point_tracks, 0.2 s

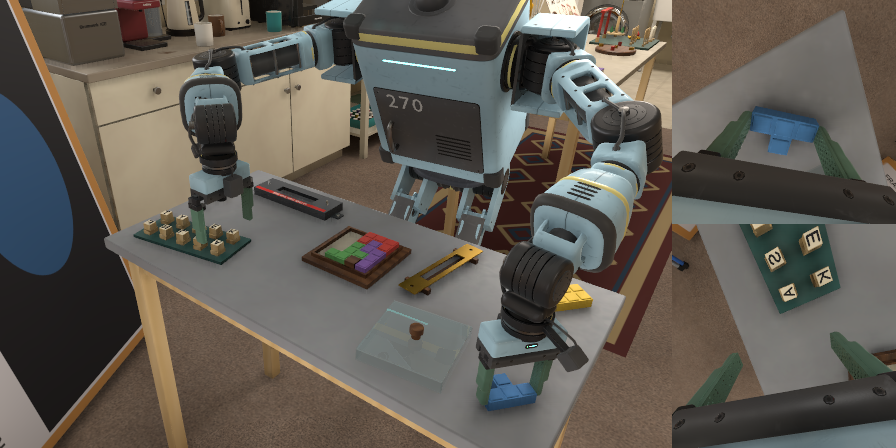R -220 1 1072, -1 87 49, 61 -38 69, 110. L 259 248 806, -1 87 48, -97 10 -20, 76. Base. Camera 629, 0 -87 -49
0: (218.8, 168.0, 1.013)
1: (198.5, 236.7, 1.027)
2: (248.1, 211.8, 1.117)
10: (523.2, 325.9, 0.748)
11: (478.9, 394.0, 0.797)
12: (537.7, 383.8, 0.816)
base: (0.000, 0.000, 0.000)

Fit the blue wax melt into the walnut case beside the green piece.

0: (218.9, 167.8, 1.013)
1: (198.7, 236.6, 1.027)
2: (248.3, 211.7, 1.117)
10: (524.4, 320.2, 0.743)
11: (481.3, 388.8, 0.792)
12: (537.4, 379.2, 0.811)
